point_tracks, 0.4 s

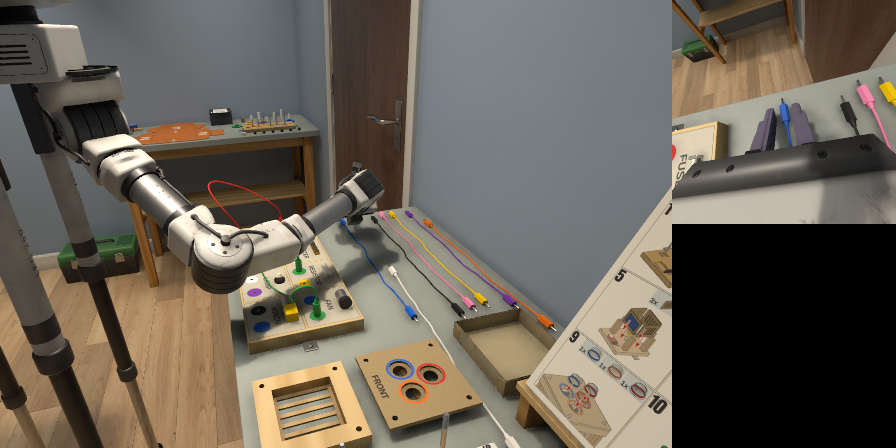R 21 -22 1118, -19 25 95, 96 -13 23, 23. Base. Camera 1285, -3 -90 -43
0: (353.4, 201.6, 1.004)
1: (335.3, 215.9, 1.114)
2: (350.7, 213.9, 1.123)
base: (0.000, 0.000, 0.000)

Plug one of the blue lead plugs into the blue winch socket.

0: (352.7, 204.2, 1.013)
1: (334.9, 218.1, 1.123)
2: (350.2, 216.1, 1.132)
